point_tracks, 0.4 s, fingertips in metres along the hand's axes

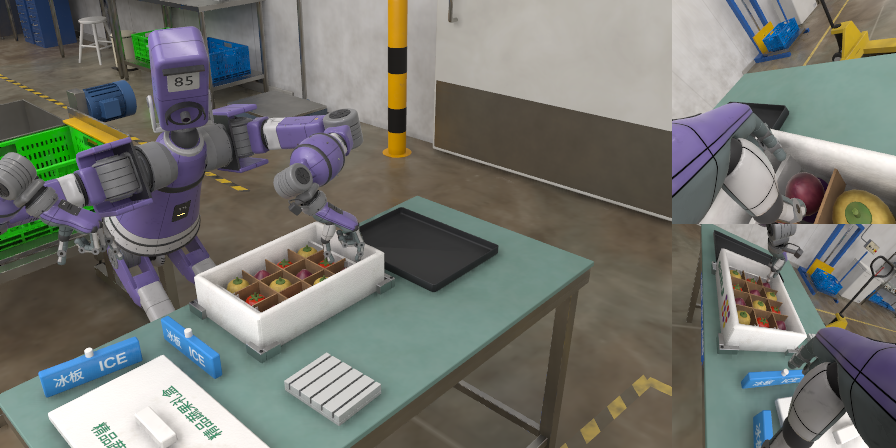R -501 68 1377, 4 89 46, 100 -8 6, 71, tips 15 -12 123, 15 105 124, 6 43 76, -10 39 68. L 20 78 1606, 7 92 39, -100 8 -1, 31, tips 15 -15 124, 15 -79 125, 6 -43 74, -10 -40 66. Base. Camera 905, -4 -89 -46
0: (77.2, 203.4, 1.322)
1: (67.2, 258.0, 1.374)
2: (112.5, 254.4, 1.380)
3 thumb: (0.015, -0.012, 0.123)
4 index: (0.015, 0.105, 0.124)
5 middle: (0.006, 0.043, 0.076)
6 ring: (-0.010, 0.039, 0.068)
10: (340.0, 209.2, 1.559)
11: (332.9, 256.7, 1.606)
12: (354.0, 254.9, 1.607)
13 thumb: (0.015, -0.015, 0.124)
14 index: (0.015, -0.079, 0.125)
15 middle: (0.006, -0.043, 0.074)
16 ring: (-0.010, -0.040, 0.066)
base: (0.000, 0.000, 0.000)

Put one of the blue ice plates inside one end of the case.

0: (75.0, 226.2, 1.314)
1: (71.2, 280.9, 1.363)
2: (104.4, 275.9, 1.375)
3 thumb: (0.015, 0.008, 0.124)
4 index: (0.015, 0.089, 0.125)
5 middle: (0.006, 0.043, 0.075)
6 ring: (-0.010, 0.040, 0.066)
10: (345.4, 194.6, 1.568)
11: (337.7, 241.8, 1.617)
12: (358.8, 240.5, 1.616)
14 index: (0.015, -0.078, 0.125)
